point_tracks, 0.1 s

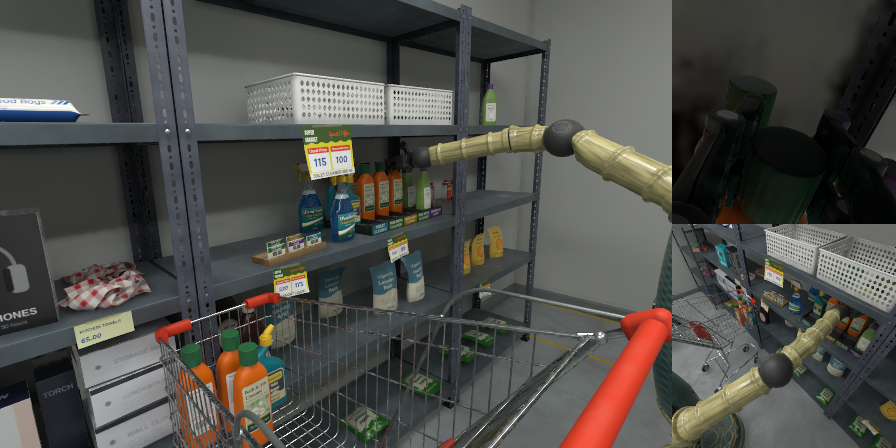R 255 -268 1706, -39 -3 92, 92 -12 38, 38. Base. Camera 709, -4 -98 -21
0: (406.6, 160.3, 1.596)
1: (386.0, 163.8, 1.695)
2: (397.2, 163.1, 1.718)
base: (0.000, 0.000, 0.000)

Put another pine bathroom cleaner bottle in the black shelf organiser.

0: (406.9, 160.1, 1.595)
1: (384.5, 163.8, 1.691)
2: (399.1, 162.9, 1.721)
